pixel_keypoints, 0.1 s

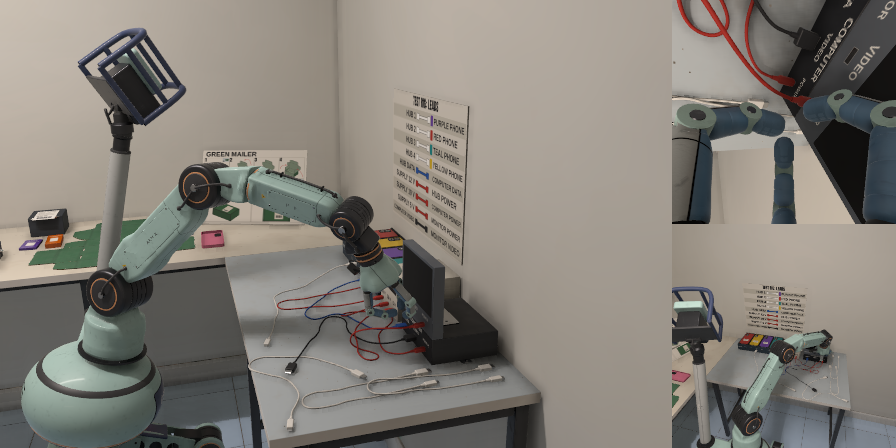R 139 200 1351, 43 84 34, 89 -45 0, 24, tips 0 -8 128, 22 13 135, -22 13 135. Base. Camera 710, -2 -95 -30

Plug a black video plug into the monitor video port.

R521563506531639502555627491t500481506i501501498m499501498 B500500500
